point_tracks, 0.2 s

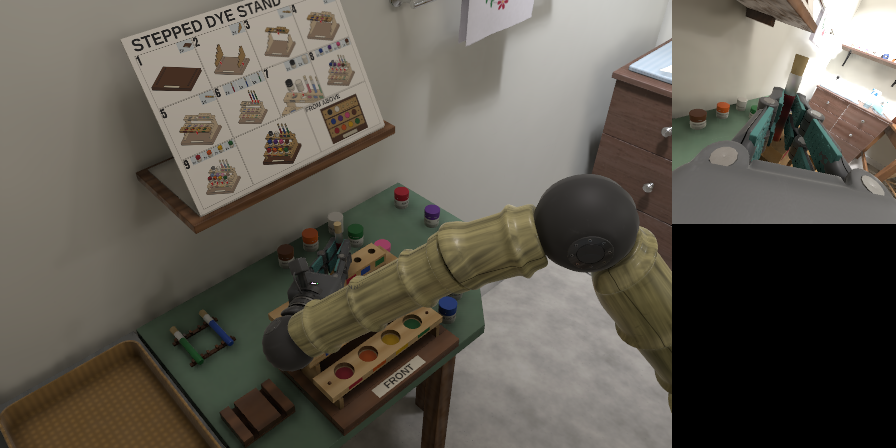R 5 57 1155, 34 -57 75, 94 13 -33, 13. Base. Camera 976, -4 -77 -63
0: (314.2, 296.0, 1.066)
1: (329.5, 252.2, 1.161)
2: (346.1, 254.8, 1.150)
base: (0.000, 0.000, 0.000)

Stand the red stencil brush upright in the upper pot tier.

0: (316.1, 302.9, 1.072)
1: (334.2, 257.2, 1.162)
2: (344.3, 259.2, 1.156)
